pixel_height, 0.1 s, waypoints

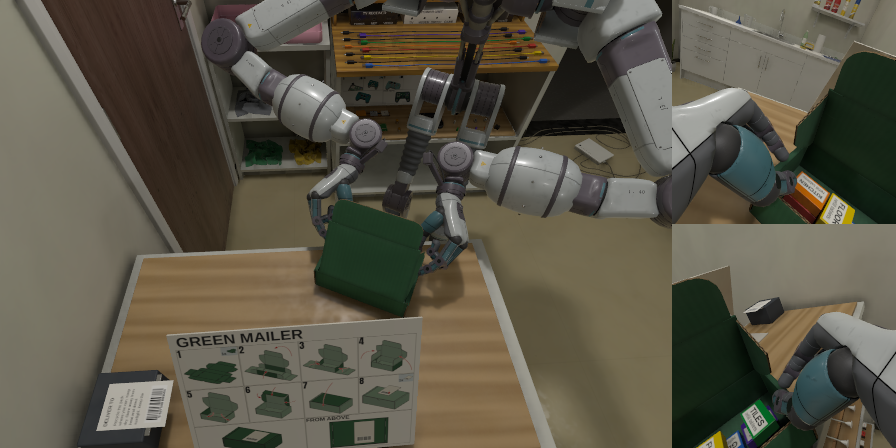R 1 731 531, 13 61 -78, -96 -13 -26, 0, tips 24 50 150, 24 75 153, 9 54 85. L 189 731 455, -64 62 -46, -50 13 86, 4, tips 22 -44 152, 23 -81 155, 9 -55 90. Base. Camera 818, 1 79 61, 100 -1 0

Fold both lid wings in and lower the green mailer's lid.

R334234085501500499505t498490503i499504501m500500503 L416260086501500500498t500499500i500504499m500500497 B500500500
